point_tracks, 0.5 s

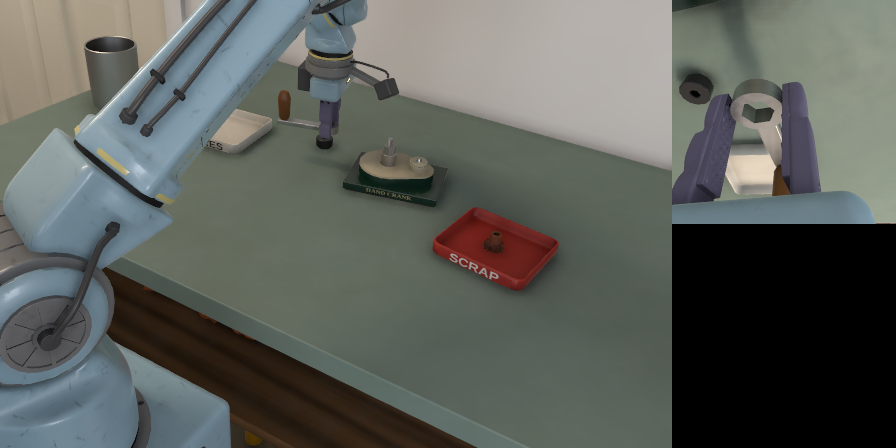R -14 -144 1021, -6 83 55, -27 52 -81, 30. Base. Camera 527, 6 -83 -55
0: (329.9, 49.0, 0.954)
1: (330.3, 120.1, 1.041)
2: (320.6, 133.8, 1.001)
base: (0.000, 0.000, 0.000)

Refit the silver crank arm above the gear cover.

0: (395.7, 47.1, 0.929)
1: (388.3, 124.4, 1.004)
2: (385.2, 129.9, 0.987)
